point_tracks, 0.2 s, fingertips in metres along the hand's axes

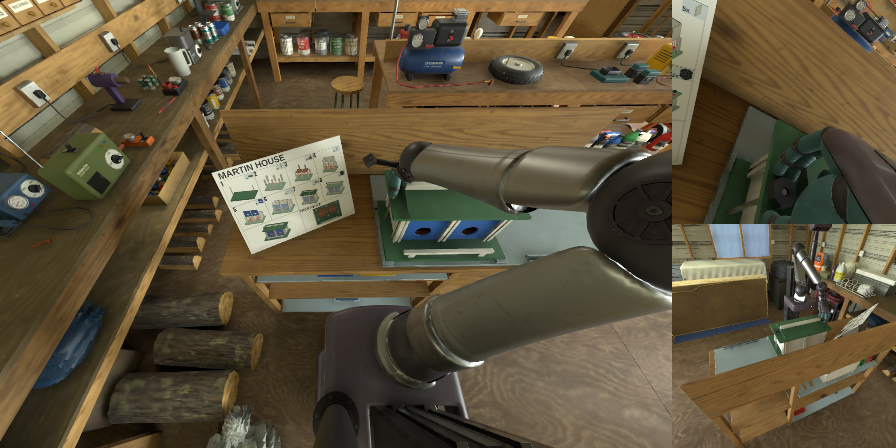R 180 -109 703, 0 57 82, 20 -81 56, 35, tips 15 22 124, 24 72 125, 6 72 125, -10 41 64, -22 40 56. Base. Head 0 56. Camera 728, 0 -56 -83
0: (401.8, 157.3, 0.604)
1: (392.0, 194.8, 0.687)
2: (393.0, 182.1, 0.718)
3 thumb: (0.015, 0.022, 0.124)
4 index: (0.024, 0.072, 0.125)
5 middle: (0.006, 0.072, 0.125)
6 ring: (-0.010, 0.041, 0.064)
7 little: (-0.022, 0.040, 0.056)
base: (0.000, 0.000, 0.000)
head: (0.000, 0.977)

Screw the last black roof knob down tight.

0: (402.7, 156.9, 0.603)
1: (396.1, 194.2, 0.687)
2: (390.1, 181.5, 0.717)
3 thumb: (0.014, 0.021, 0.124)
4 index: (0.024, 0.073, 0.125)
6 ring: (-0.010, 0.041, 0.066)
7 little: (-0.022, 0.040, 0.058)
